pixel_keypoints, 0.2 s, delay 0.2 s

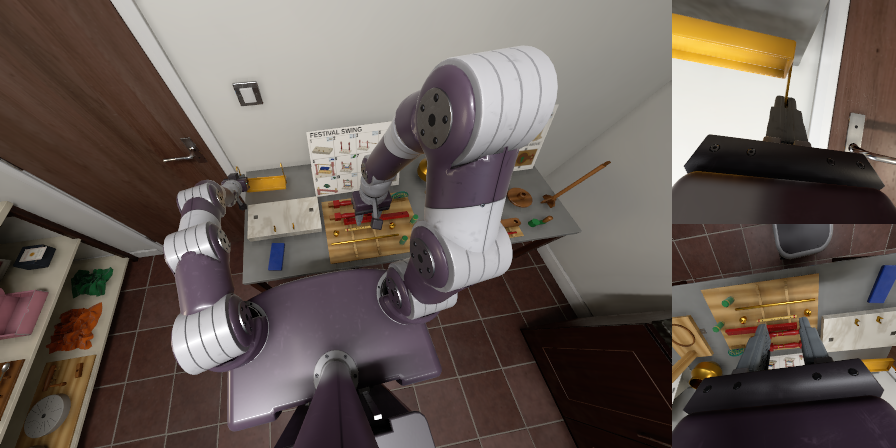R 93 -17 679, 0 46 89, -98 19 -10, 41. L -424 -208 1011, -9 -49 87, -99 10 -5, 3. Base. Camera 920, 0 -46 -89

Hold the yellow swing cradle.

R535456500539488500520493500 L383442406389428415391428415
